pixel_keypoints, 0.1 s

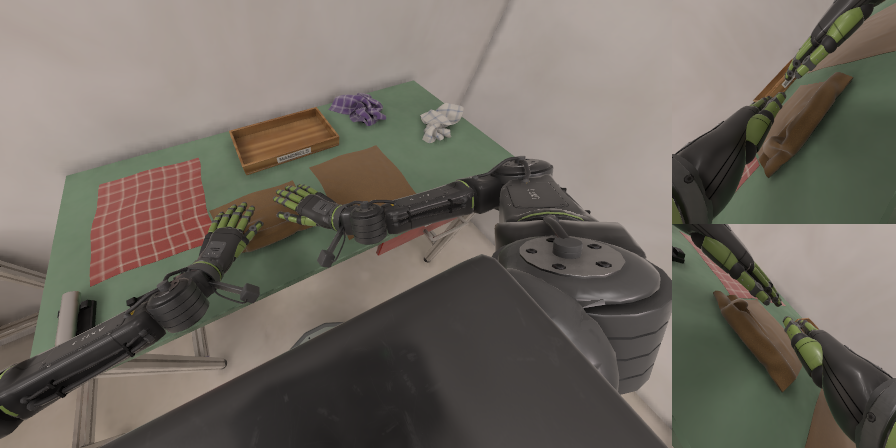R -81 -1 601, -29 30 91, -75 -66 -2, 30, tips 56 104 74, 26 143 96, 5 154 102, -18 144 97, -40 123 85. L -227 60 566, 0 18 98, -6 98 -18, 30, tips 57 -103 74, 27 -144 97, 4 -154 102, -18 -145 97, -40 -123 85. Base. Head -25 58. Camera 1389, 0 -53 -85

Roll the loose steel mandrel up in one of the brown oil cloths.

R483493538478520533462499525t499500501i500500500m500499501r500500500l500501500 L393547537415556536417531527t498500500i500500500m500500500r500501501l500500500 B500500500 E501500
